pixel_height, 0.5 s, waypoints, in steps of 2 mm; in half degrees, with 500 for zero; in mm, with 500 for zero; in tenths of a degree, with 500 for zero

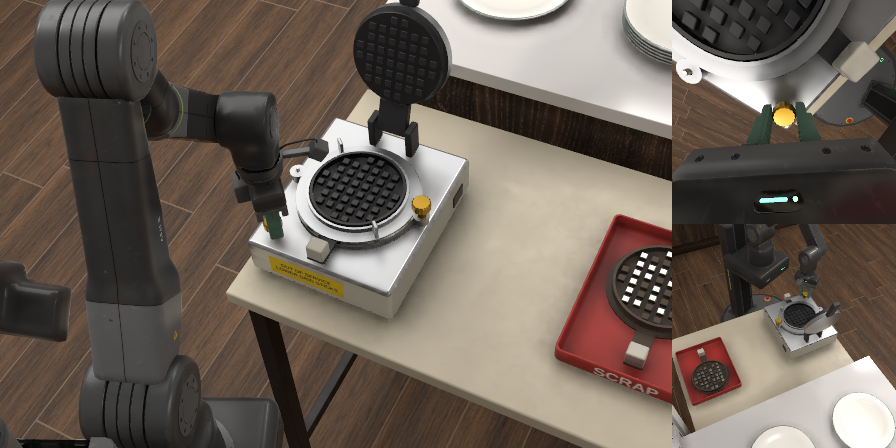R -208 1181 948, 0 100 0, 23 0 -97, 29. Base. Camera 2047, -7 78 62, 100 9 0

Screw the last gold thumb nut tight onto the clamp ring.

R275193450500472500471 B500500500
